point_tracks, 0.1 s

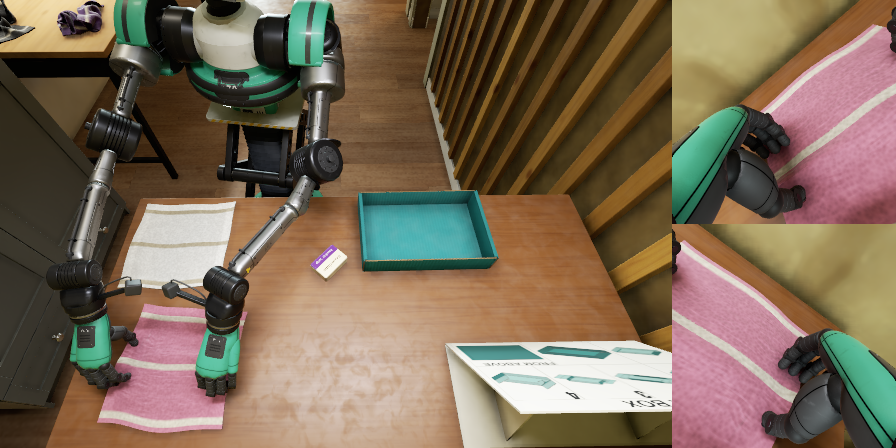R -441 286 717, 8 55 83, 2 83 -56, 52, tips 15 13 124, 21 80 125, 4 80 125, -13 78 122, -27 79 110. L -247 297 710, -10 54 84, 15 -82 55, 48, tips 15 -15 124, 21 -79 125, 4 -77 125, -12 -78 122, -28 -79 110. Base. Camera 774, 0 -55 -84
0: (88.3, 343.2, 0.618)
1: (132.5, 340.6, 0.737)
2: (121.5, 376.2, 0.697)
3: (0.015, 0.013, 0.124)
4: (0.021, 0.080, 0.125)
5: (0.004, 0.080, 0.125)
6: (-0.013, 0.078, 0.122)
7: (-0.027, 0.079, 0.110)
10: (204.8, 351.8, 0.609)
11: (222.9, 347.9, 0.728)
12: (211.7, 381.9, 0.691)
13: (0.015, -0.015, 0.124)
14: (0.021, -0.079, 0.125)
15: (0.004, -0.077, 0.125)
16: (-0.012, -0.078, 0.122)
17: (-0.028, -0.079, 0.110)
base: (0.000, 0.000, 0.000)

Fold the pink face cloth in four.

0: (89.8, 344.4, 0.622)
1: (130.3, 352.1, 0.729)
2: (126.4, 365.0, 0.715)
3: (0.018, 0.053, 0.113)
4: (0.021, 0.062, 0.122)
5: (0.004, 0.070, 0.123)
6: (-0.013, 0.076, 0.122)
7: (-0.028, 0.077, 0.110)
10: (206.2, 353.5, 0.614)
11: (220.7, 359.1, 0.721)
12: (216.7, 371.6, 0.708)
13: (0.018, -0.050, 0.115)
14: (0.020, -0.061, 0.122)
15: (0.004, -0.069, 0.123)
16: (-0.012, -0.073, 0.122)
17: (-0.028, -0.075, 0.110)
